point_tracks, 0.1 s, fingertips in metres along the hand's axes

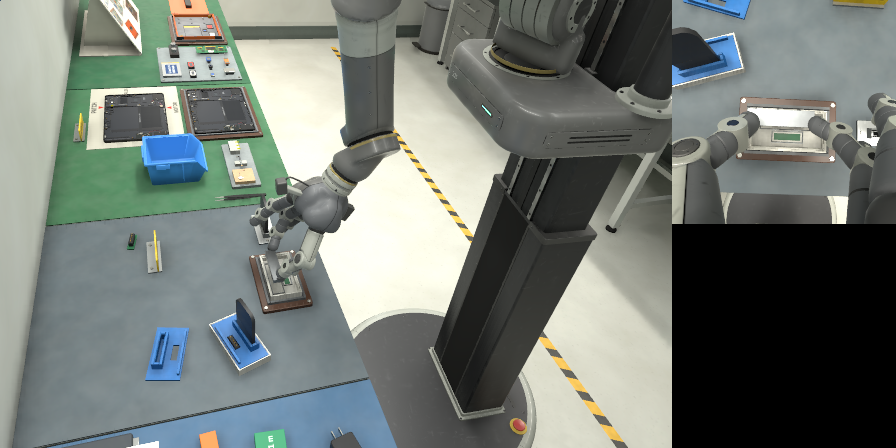R -103 58 998, -58 71 40, -29 -64 71, 53, tips 0 -39 176, 30 96 176, 0 37 178, -30 95 176. Base. Camera 771, 10 -76 -64
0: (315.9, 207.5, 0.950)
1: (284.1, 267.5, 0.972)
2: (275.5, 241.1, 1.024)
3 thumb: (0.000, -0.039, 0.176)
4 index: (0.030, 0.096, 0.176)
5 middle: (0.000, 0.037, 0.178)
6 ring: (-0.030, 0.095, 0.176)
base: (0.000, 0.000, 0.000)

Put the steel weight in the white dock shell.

0: (315.6, 212.1, 0.971)
1: (283.6, 268.0, 0.997)
2: (276.8, 247.4, 1.039)
3 thumb: (0.000, -0.024, 0.172)
5 middle: (0.000, 0.013, 0.171)
